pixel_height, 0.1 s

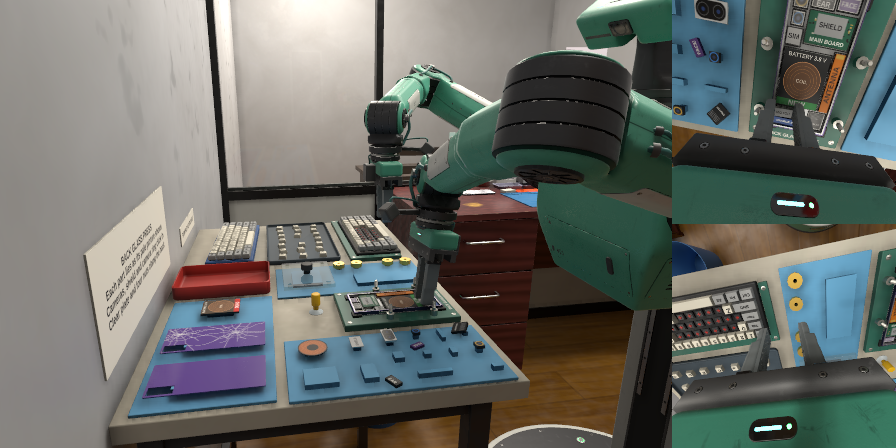R 104 260 993, 0 100 0, 15 0 -99, 36. L 150 342 748, -12 98 -12, -16 10 98, 22. Base. Camera 377, 0 27 96, 100 1 0

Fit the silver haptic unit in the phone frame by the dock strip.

R383213117500500500500 L423295033500500500498 B500500500
